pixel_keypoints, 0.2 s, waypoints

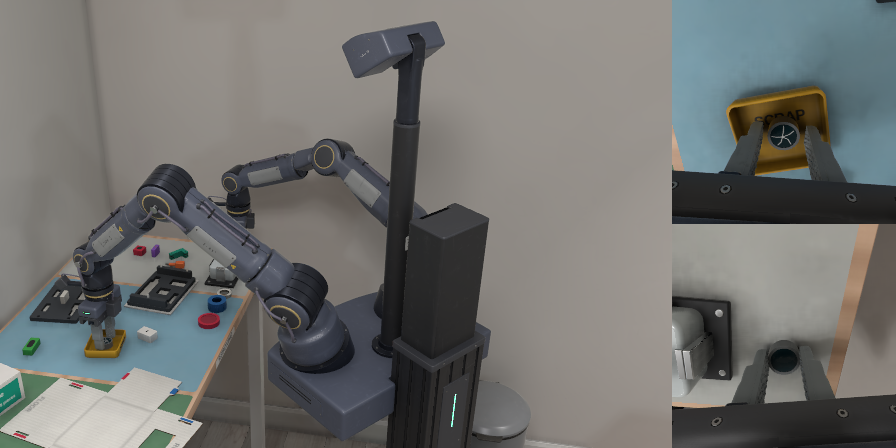R -279 75 2202, -2 89 45, -1 -45 89, 29. L -545 270 1790, -3 89 46, 25 -44 87, 40. Base. Camera 1089, 3 -89 -45

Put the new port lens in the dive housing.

R402476497403536500405527495 L263595496 B500500500
